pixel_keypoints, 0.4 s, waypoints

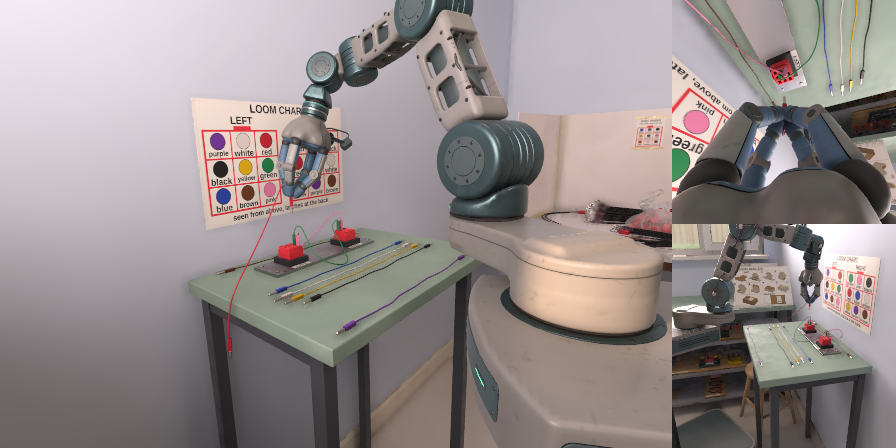R -95 -79 801, -28 96 5, -30 -4 -95, 2, tips 0 -10 158, 10 0 160, 0 11 160, -10 0 161. Base. Camera 1120, -4 -98 -22

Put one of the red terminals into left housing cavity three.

R468378522456455519452453527t500507496i486500493m500486492r515500492 B500500500
